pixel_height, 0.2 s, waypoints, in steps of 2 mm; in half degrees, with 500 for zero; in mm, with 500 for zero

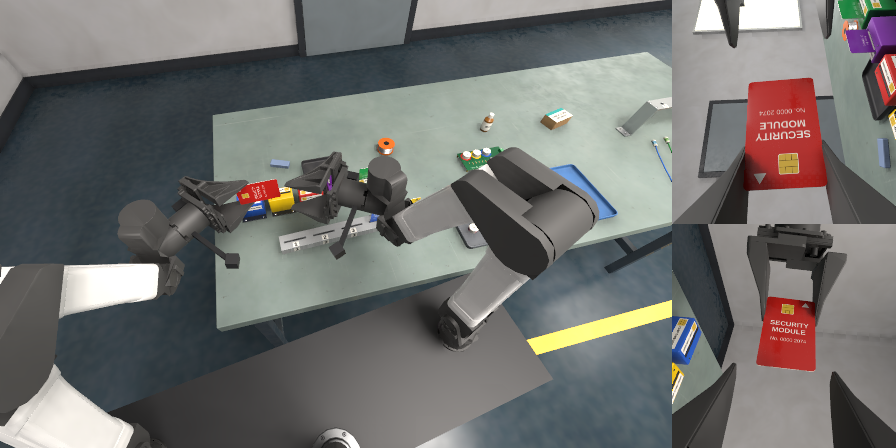R -87 479 371, -94 5 34, -4 -100 4, 70. L -185 479 379, 57 2 82, 4 100 -5, 53. Camera 1493, 0 84 54, 100 0 0

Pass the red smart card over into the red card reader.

R292197507499500502500 L246193507500500500497
